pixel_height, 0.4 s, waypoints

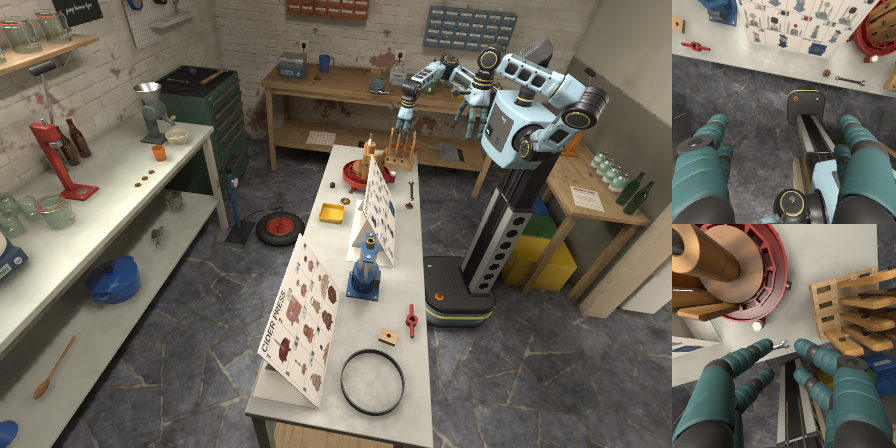R 372 750 1565, 0 100 0, 44 0 90, 21, tips 19 -18 131, 19 18 131, -19 19 131, -19 -19 131. L 480 488 1090, 0 100 0, -2 0 100, 112, tips 19 66 131, 19 -66 131, -19 -66 131, -19 66 131. Base. Camera 1022, 4 66 75, 100 -6 0

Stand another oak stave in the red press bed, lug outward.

R410128267501388499500t500499500i500500500m500500500r500499500 L467125533500500500500r500500500 B500500500
